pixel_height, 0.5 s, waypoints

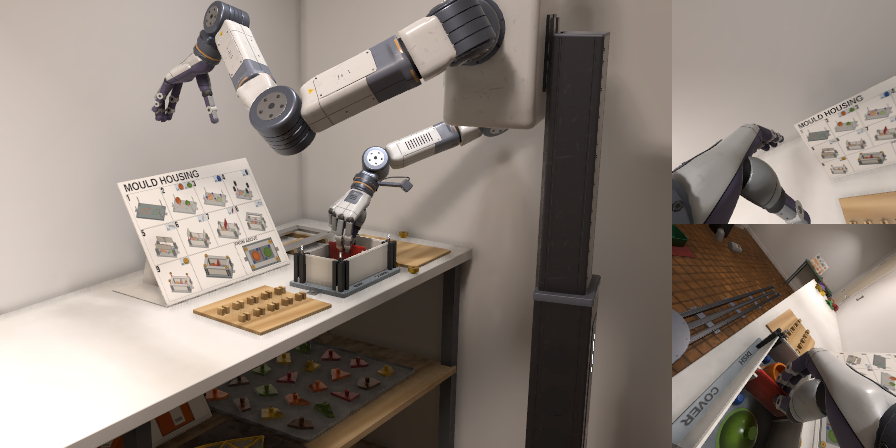R 26 583 2063, -18 98 3, -49 -7 -87, 0, tips 14 38 124, 24 53 125, 7 52 126, -10 43 56, -22 42 51. L -308 239 1855, 0 100 0, 91 0 -40, 96, tips 15 12 123, 21 -106 124, 4 -106 125, -13 -107 122, -28 -104 102. Base. Camera 666, 0 25 97, 100 0 0

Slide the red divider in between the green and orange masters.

R346249075500500500500t500501499i499500500m499500499r500500500l501499501 L189115428 B500500500
